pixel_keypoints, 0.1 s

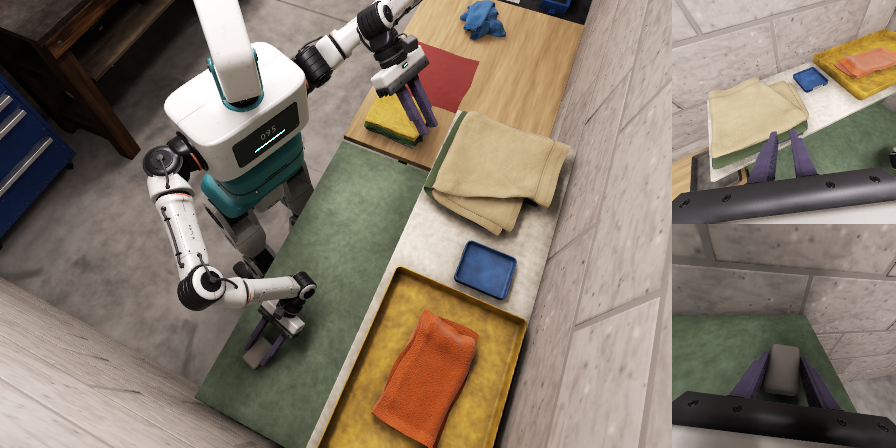R -229 378 1229, -53 81 26, -75 -59 29, 55. L 214 -230 988, 51 75 42, -70 65 -30, 22. Base. Camera 1298, -1 -44 -90

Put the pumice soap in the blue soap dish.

R440641484429699485413676483 L567285500 B500500500
